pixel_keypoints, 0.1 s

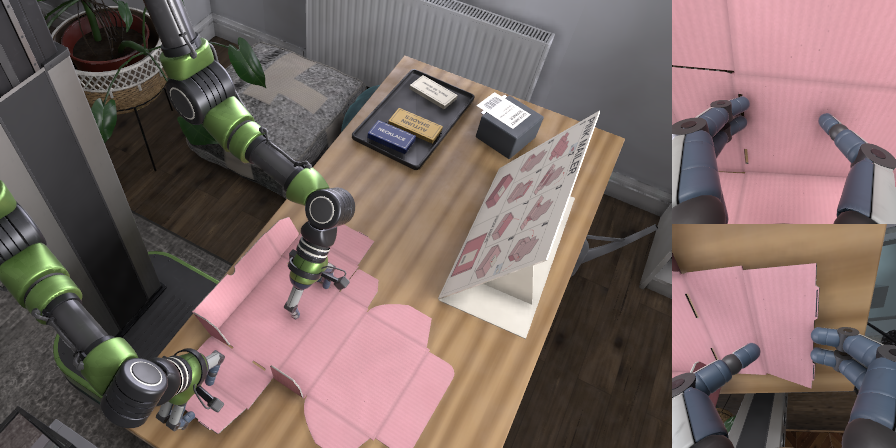R -248 314 1079, 2 54 84, -55 71 -44, 50, tips 0 -33 130, 12 34 131, -12 34 131. L -56 150 1236, -3 60 80, -56 66 -51, 78, tips 0 48 144, 12 -45 146, -12 -49 145. Base. Camera 1900, 3 -60 -80

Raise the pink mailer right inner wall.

R354706495378722492359759499t500500500i500494498m500496499 L471567512461632516483590508t500498501i500502500m500505502 B500500500
